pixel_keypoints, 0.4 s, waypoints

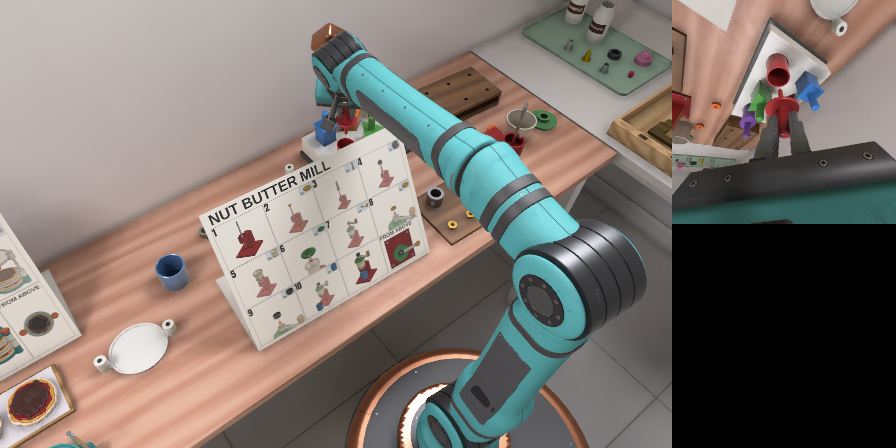R 23 -244 1200, 6 19 98, -99 -10 8, 15. Base. Camera 1006, 0 -60 -80

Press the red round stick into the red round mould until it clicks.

R507308511515343510503341509 B500500500
